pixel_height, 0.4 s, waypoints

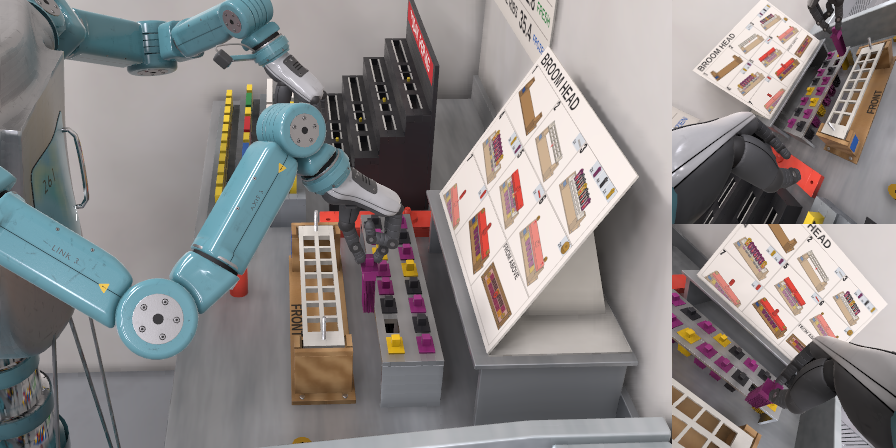R 57 697 1065, 1 100 1, 100 -1 4, 1, tips 15 34 124, 16 57 125, 6 44 68. L -48 697 1424, 0 100 0, -92 0 38, 9, tips 15 -30 125, 15 -63 125, 6 -44 74. Base. Camera 899, 1 52 85, 100 -2 0

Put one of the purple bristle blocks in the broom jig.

R328265181500502501499t501507498i501494498m500500496 L300135202500500500501t500500500i500499500m500500501 B500500500
